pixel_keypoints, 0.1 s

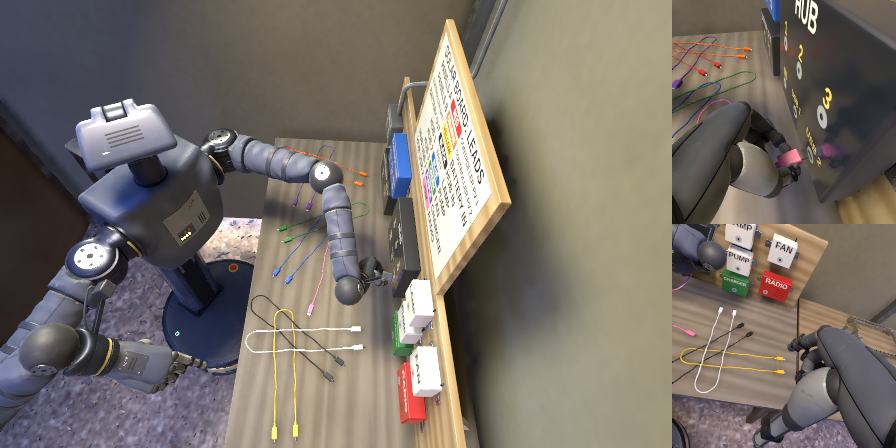R -319 264 716, 3 34 94, 96 25 -12, 72, tips 15 -12 123, 15 106 124, 6 44 75, -10 40 67, -21 39 60. L 145 164 1106, 55 44 71, 7 82 -56, 5, tips 17 -32 124, 16 -60 124, 6 -45 63, -10 -43 55, -22 -42 51. Base. Camera 1116, 5 -56 -83

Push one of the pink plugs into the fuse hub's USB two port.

R308697500320686500360705501t500500500i500500500m500499501r500500500l500500500 L527558500547583502545576498t500487496i502513495m500500501r500500500l501500500 B500500500
